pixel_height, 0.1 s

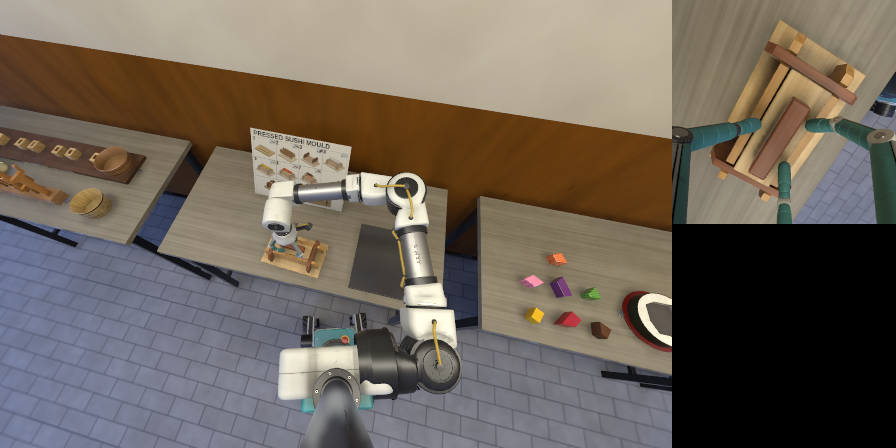R -173 928 334, -2 100 3, -28 2 -96, 59, tips 0 -36 200, 31 18 200, -31 18 200. Base. Camera 1019, 0 90 43, 100 0 0

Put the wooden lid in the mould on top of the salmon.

R291247098500500500502t500498500i503501500m497502500 B500500500
